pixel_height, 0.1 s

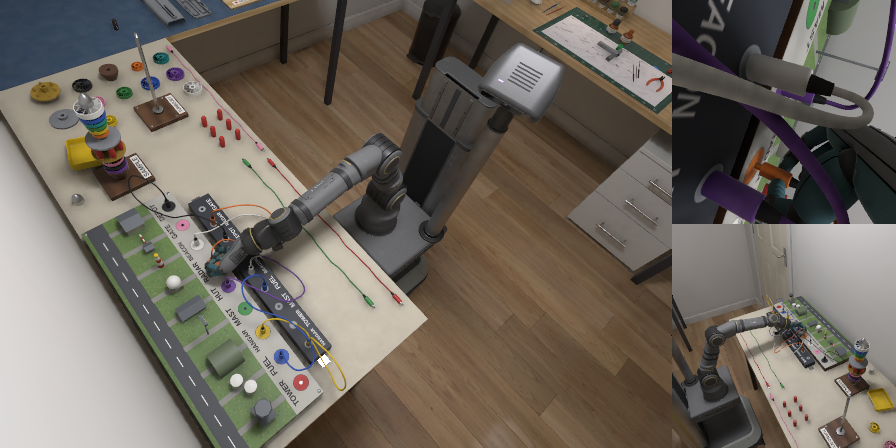R -188 936 469, -79 53 30, -34 1 -94, 2, tips 16 28 90, 16 48 91, 6 38 54. Base. Camera 987, 11 84 53, 99 -13 0

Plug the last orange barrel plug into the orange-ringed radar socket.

R207259048500500500498t501508497i501493496m500500500
